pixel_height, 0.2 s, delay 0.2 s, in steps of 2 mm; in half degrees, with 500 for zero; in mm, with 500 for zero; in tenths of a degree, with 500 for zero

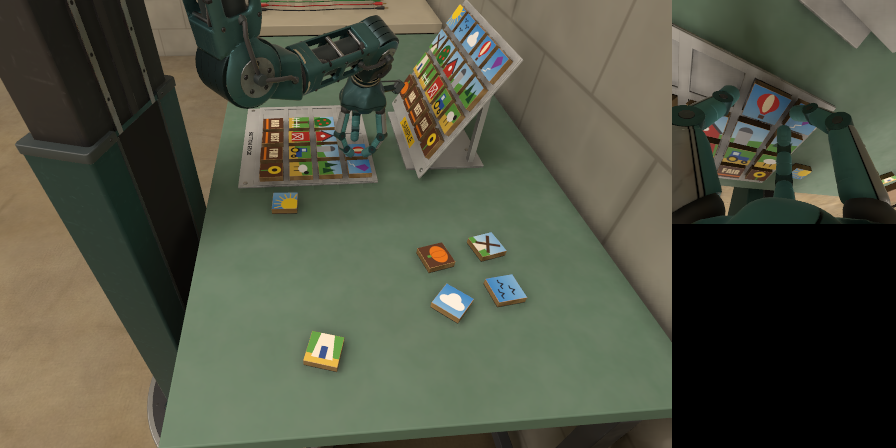R 54 521 775, -4 99 -14, 7 -14 -99, 51, tips 0 -65 153, 15 8 152, -16 9 152. Base. Camera 1378, 1 69 72, 100 -1 0

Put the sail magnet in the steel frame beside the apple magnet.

R367145440501516498501t500499500i500500500m501500500
